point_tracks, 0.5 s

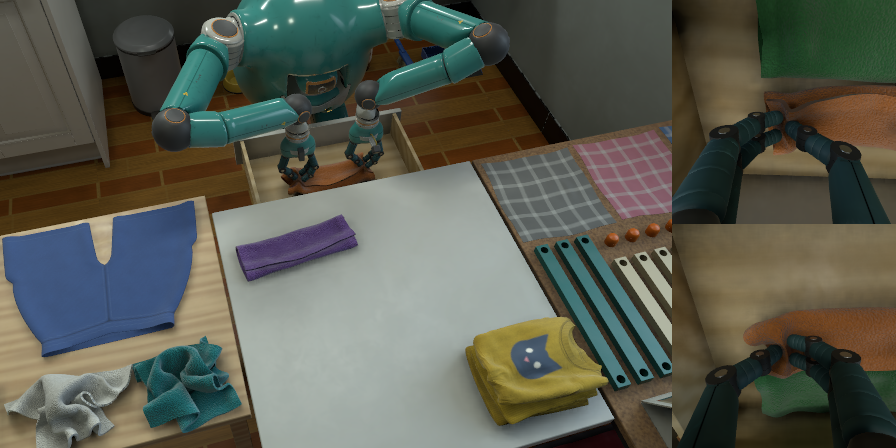R -100 -131 1698, -3 61 79, 96 -20 19, 5, tips 0 -10 144, 12 11 146, -12 13 146. L 74 -170 1730, -3 61 79, -96 20 -19, 2, tips 0 10 144, 12 -9 145, -12 -9 145. Base. Camera 1993, 2 -61 -79
0: (296.6, 142.2, 1.602)
1: (292.7, 175.0, 1.695)
2: (301.9, 173.2, 1.700)
3: (0.000, -0.010, 0.144)
4: (0.012, 0.011, 0.146)
5: (-0.012, 0.013, 0.146)
10: (365.3, 128.3, 1.635)
11: (358.5, 161.1, 1.728)
12: (366.2, 159.6, 1.732)
13: (0.000, 0.010, 0.144)
14: (0.012, -0.009, 0.145)
15: (-0.012, -0.009, 0.145)
base: (0.000, 0.000, 0.000)

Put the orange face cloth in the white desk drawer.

0: (297.1, 147.3, 1.614)
1: (294.1, 179.4, 1.707)
2: (301.4, 178.0, 1.711)
3: (0.000, -0.002, 0.140)
4: (0.012, 0.005, 0.143)
5: (-0.012, 0.004, 0.143)
10: (365.1, 133.2, 1.647)
11: (358.8, 165.5, 1.741)
12: (365.8, 164.1, 1.745)
13: (0.000, 0.001, 0.140)
14: (0.012, -0.003, 0.143)
15: (-0.012, -0.003, 0.143)
